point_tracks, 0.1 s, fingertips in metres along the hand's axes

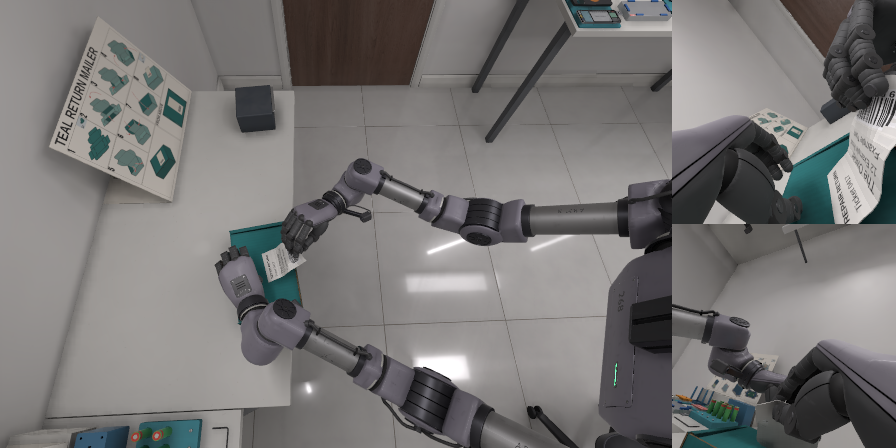R -90 65 774, -48 87 8, -47 -18 -87, 0, tips 16 44 122, 21 53 124, 5 52 124, -11 51 119, -30 55 109. L -215 93 797, -29 -14 95, 35 90 24, 27, tips 15 -27 124, 22 -69 125, 5 -69 125, -13 -70 121, -33 -70 109. Base. Camera 1667, 3 -40 -91
0: (320.9, 205.7, 0.764)
1: (298.4, 251.4, 0.783)
2: (293.5, 250.6, 0.765)
3 thumb: (0.016, 0.044, 0.122)
4 index: (0.021, 0.053, 0.124)
5 middle: (0.005, 0.052, 0.124)
6 ring: (-0.011, 0.051, 0.119)
7 little: (-0.030, 0.055, 0.109)
10: (246.6, 276.5, 0.683)
11: (248.9, 270.4, 0.803)
12: (240.6, 253.1, 0.791)
13 thumb: (0.015, -0.027, 0.124)
14 index: (0.022, -0.069, 0.125)
15 middle: (0.005, -0.069, 0.125)
16 ring: (-0.013, -0.070, 0.121)
17 little: (-0.033, -0.070, 0.109)
base: (0.000, 0.000, 0.000)

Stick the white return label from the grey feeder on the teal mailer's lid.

0: (321.6, 205.3, 0.764)
1: (299.1, 251.0, 0.783)
2: (294.1, 250.1, 0.765)
3 thumb: (0.022, 0.076, 0.103)
4 index: (0.019, 0.029, 0.111)
5 middle: (0.005, 0.038, 0.116)
6 ring: (-0.011, 0.050, 0.118)
10: (248.1, 277.3, 0.689)
11: (251.4, 273.8, 0.811)
12: (240.7, 251.3, 0.796)
13 thumb: (0.012, -0.013, 0.125)
14 index: (0.023, -0.069, 0.126)
15 middle: (0.005, -0.069, 0.126)
